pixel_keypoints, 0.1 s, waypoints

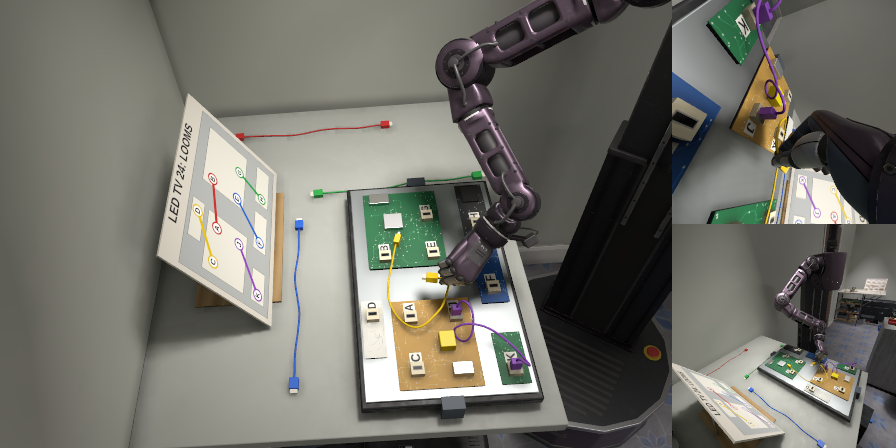R 205 102 1112, -50 34 80, -39 73 -56, 0, tips 13 35 106, 14 45 106, 6 38 53, -9 36 47, -18 35 43. Base. Camera 1040, -6 -62 -78

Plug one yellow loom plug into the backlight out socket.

R651537470610566474607578474t502523491i503478490m500500500r500499500l501499501 B500500500
